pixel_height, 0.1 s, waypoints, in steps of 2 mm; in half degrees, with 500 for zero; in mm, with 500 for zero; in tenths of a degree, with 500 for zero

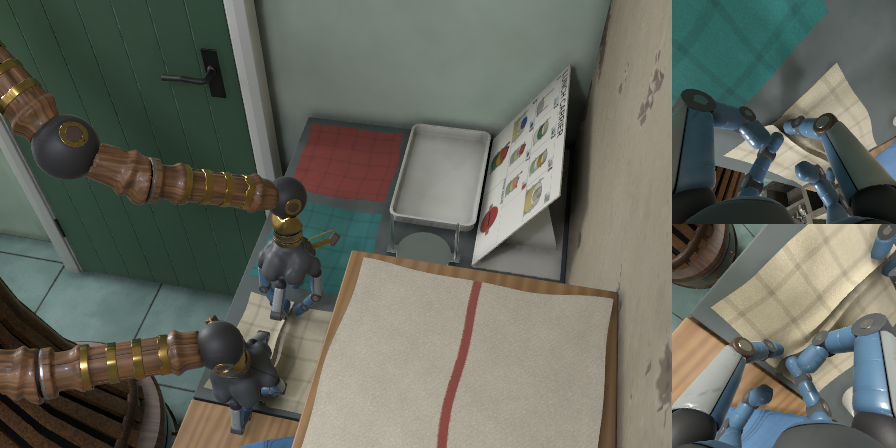R -240 1328 735, 7 97 25, 97 -1 -25, 11, tips 0 -14 176, 34 0 132, 1 17 177, -34 0 132. L -180 1327 927, -6 97 -25, 97 0 -24, 8, tips 0 13 176, 34 0 132, -1 -15 177, -34 0 132. Base. Camera 2155, -5 75 66, 100 6 0

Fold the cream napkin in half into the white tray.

R257388413500500500507t500502499i500500500m504508505r500500500 L290308412500501500492t500487496i500500500m502504499r500500501 B500500500
